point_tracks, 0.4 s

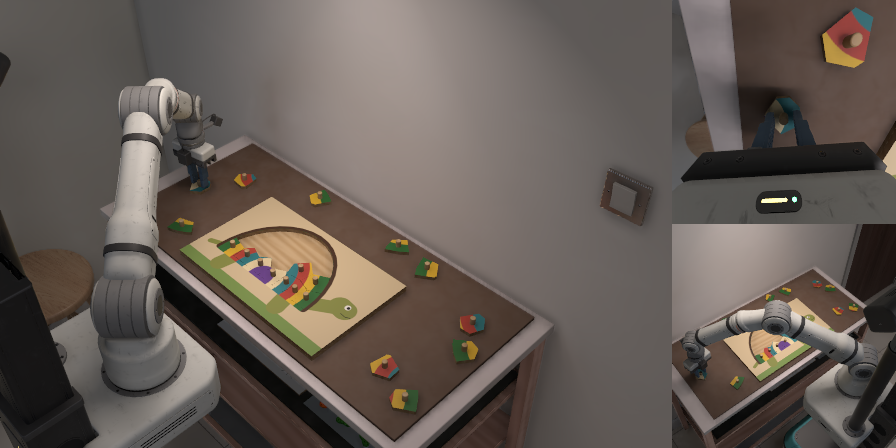R -364 -116 2085, 4 77 64, 80 36 -47, 26. Base. Camera 2068, -3 -77 -64
0: (191.6, 141.9, 2.008)
1: (192.2, 176.5, 2.096)
2: (204.8, 182.3, 2.074)
base: (0.000, 0.000, 0.000)

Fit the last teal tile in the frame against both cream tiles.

0: (191.5, 142.3, 2.008)
1: (195.7, 178.5, 2.090)
2: (201.2, 181.0, 2.080)
